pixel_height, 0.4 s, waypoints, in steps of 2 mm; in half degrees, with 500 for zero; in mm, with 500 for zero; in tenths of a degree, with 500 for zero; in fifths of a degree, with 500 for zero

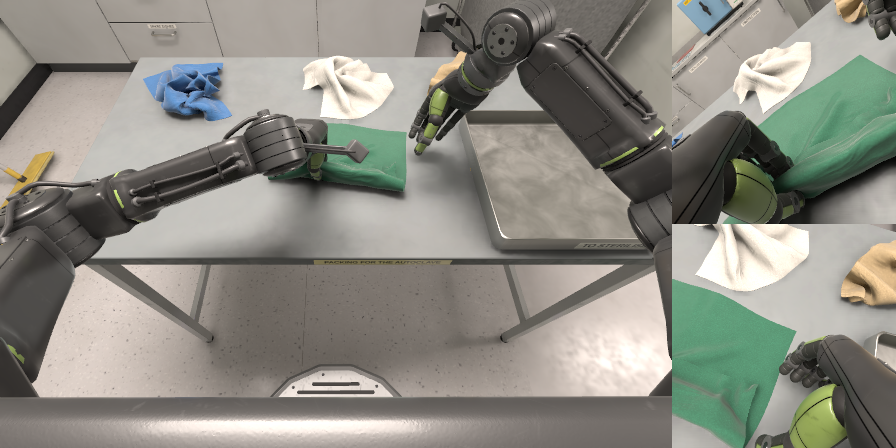R 150 424 445, -39 85 -36, 12 44 89, 66, tips 15 6 124, 21 87 125, 4 87 125, -13 88 122, -28 90 109. L -32 474 431, 8 99 14, -14 15 -98, 12, tips 14 -25 125, 21 -51 126, 4 -53 126, -13 -53 121, -28 -49 109. Base. Head 0 58. Camera 1326, 0 85 53, 100 0 0

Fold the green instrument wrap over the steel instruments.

R423142450527502497499t500500500i500500500m500500500r500500500l501500500 L319165423479500503489t502486497i499506498m500504498r500500500l500498500 B501500500
